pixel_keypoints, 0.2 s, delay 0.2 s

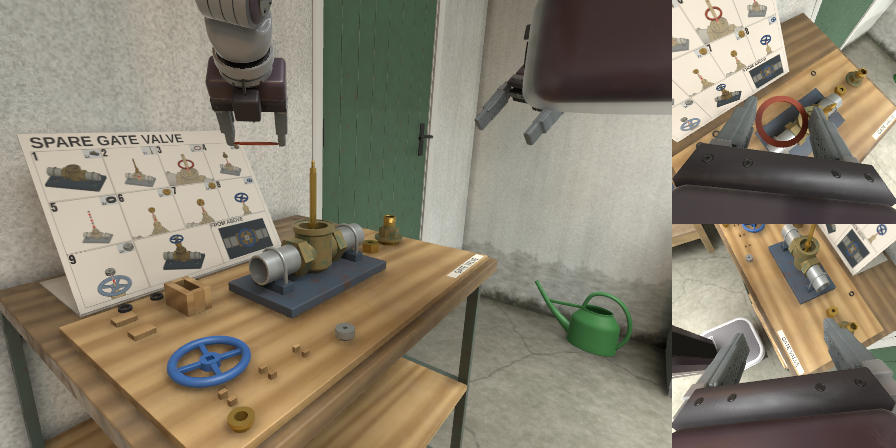R 300 -171 689, -66 75 -2, -51 -42 75, 94. L -120 -135 585, -8 45 89, 100 0 9, 65. Base. Camera 297, 2 -96 -26

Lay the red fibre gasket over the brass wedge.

R711279500 L465294602495376577447375595
